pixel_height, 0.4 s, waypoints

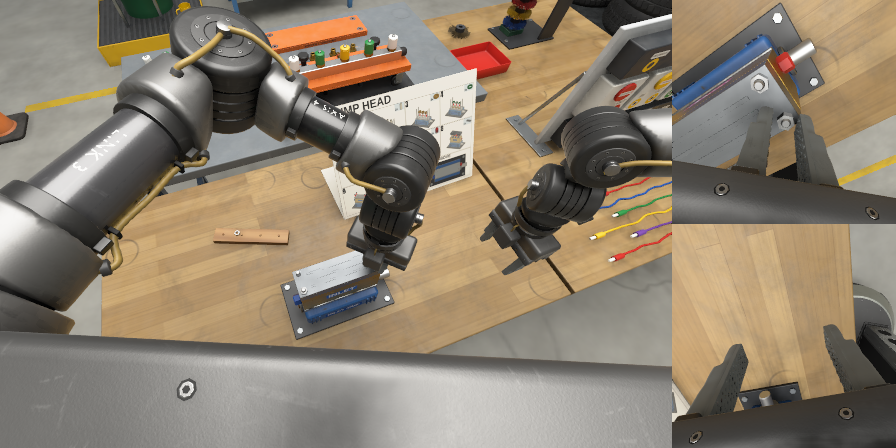R 327 580 265, -1 100 0, 35 1 -94, 68. L 78 586 243, 0 100 0, 90 0 -43, 21. Base. Head 3 60. Camera 764, 0 87 50, 100 0 0

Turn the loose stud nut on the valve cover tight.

R497252184 L374263178500385500500 B500500500
